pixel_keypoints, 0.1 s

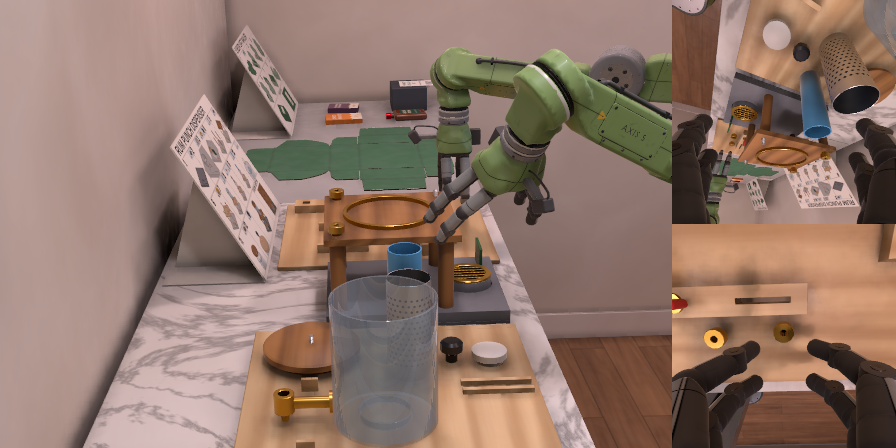R 239 -62 1904, 4 94 34, 1 -35 94, 43, tips 18 -29 147, 18 29 147, -18 29 147, -18 -29 146. L 205 -11 1310, -21 60 78, -91 18 -38, 126, tips 18 74 146, 18 -74 147, -18 -74 147, -18 74 146. Base. Camera 697, -4 -94 -35

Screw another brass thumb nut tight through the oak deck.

R616369500617463499614447502t500500500i500501500m500500500r500500500 L675405500t500499501i500500500m500500500r500500500 B500500500
